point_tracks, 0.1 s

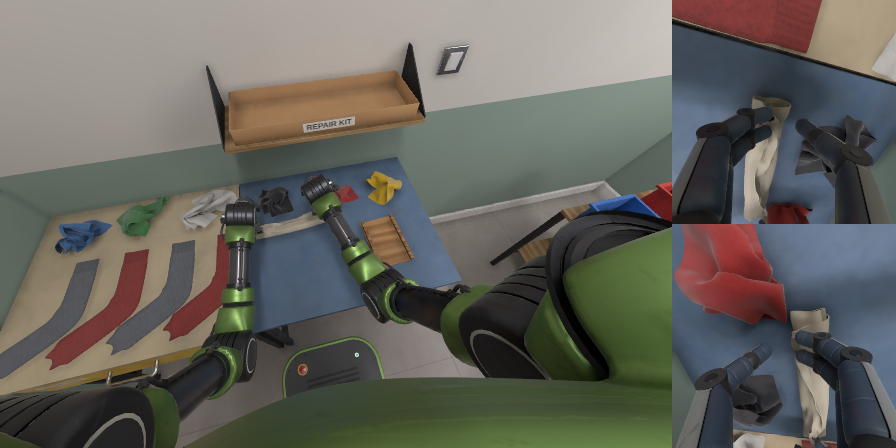R -79 -71 940, -4 40 92, 23 89 -38, 25, tips 0 -21 145, 12 20 146, -12 20 146. L -299 2 903, -4 37 93, -36 -87 34, 25, tips 0 22 145, 12 -20 147, -12 -20 147. Base. Camera 1604, 0 -52 -85
0: (313.3, 188.2, 0.830)
1: (313.5, 199.7, 0.948)
2: (315.9, 209.6, 0.931)
3: (0.000, -0.021, 0.145)
4: (0.012, 0.020, 0.146)
5: (-0.012, 0.020, 0.146)
10: (245.2, 209.9, 0.791)
11: (253.4, 218.4, 0.910)
12: (256.4, 228.9, 0.895)
13: (0.000, 0.022, 0.145)
14: (0.012, -0.020, 0.147)
15: (-0.012, -0.020, 0.147)
base: (0.000, 0.000, 0.000)

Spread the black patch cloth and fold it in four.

0: (312.4, 186.0, 0.811)
1: (313.0, 198.6, 0.929)
2: (315.4, 208.7, 0.911)
4: (0.012, 0.021, 0.146)
10: (244.7, 206.0, 0.776)
11: (253.3, 215.7, 0.894)
12: (256.1, 226.3, 0.878)
13: (0.000, 0.022, 0.146)
14: (0.012, -0.021, 0.147)
